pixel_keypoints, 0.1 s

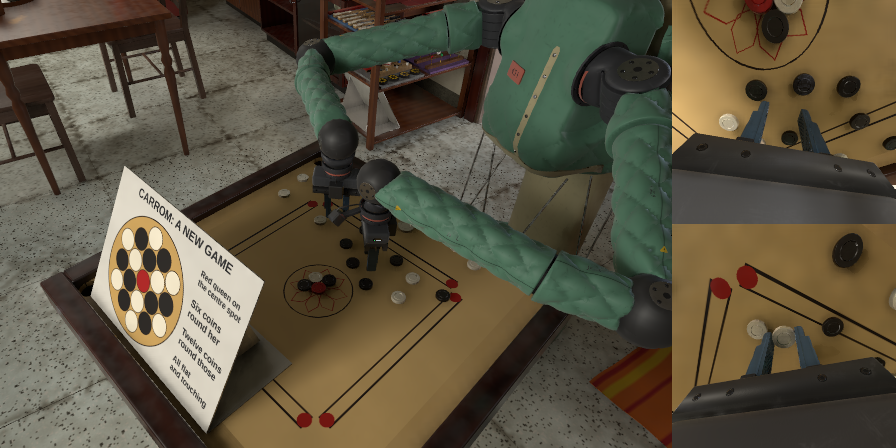R 2 -28 1211, -2 75 67, 100 8 -6, 30. L 76 74 1094, -4 75 66, -4 -66 75, 42. Base. Camera 819, 2 -75 -66

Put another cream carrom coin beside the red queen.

R497438472487496473504499473 L562479515555526514556554514 B500500500
